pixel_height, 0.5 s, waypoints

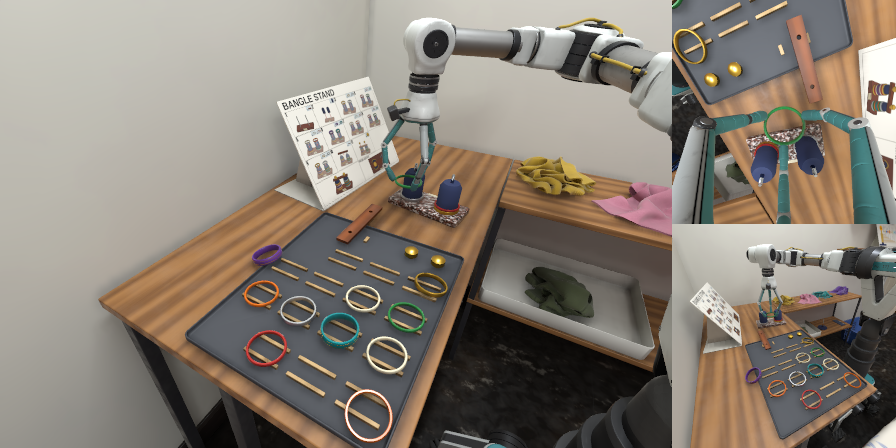R 179 361 721, -1 100 -1, -14 1 99, 60, tips 0 -35 199, 32 18 199, -32 18 199. Camera 485, 1 56 83, 100 -1 0

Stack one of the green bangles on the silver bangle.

R417156140501501499485t500508499i486494497m513493497
